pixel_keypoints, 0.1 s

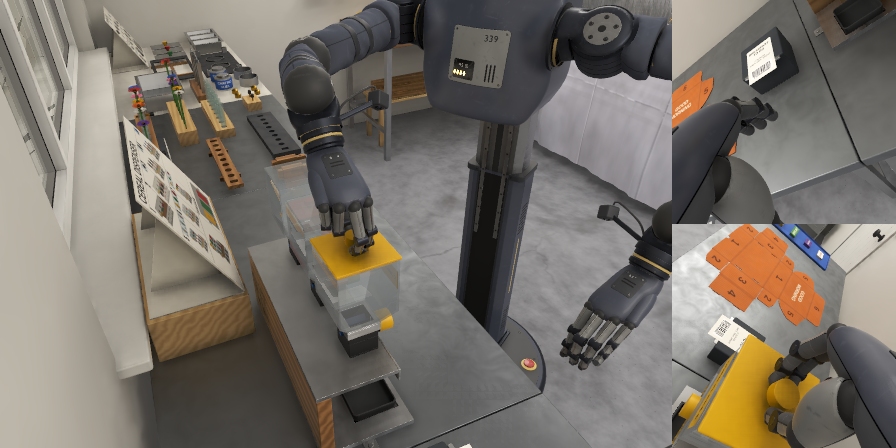R 26 22 762, 6 83 55, 37 49 -79, 19, tips 14 31 124, 24 64 125, 7 65 125, -10 43 56, -22 42 51. L 430 187 856, 4 83 56, 85 -32 41, 96, tips 15 23 117, 22 -117 118, 4 -118 118, -12 -118 115, -28 -115 95. Base. Camera 819, -5 -83 -56

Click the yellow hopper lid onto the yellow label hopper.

R512414499512515492519528507t505533485i497482493m499484493r500500500l501500500 L776585499779647499734691499t500500500r500500500l500500500 B500500500
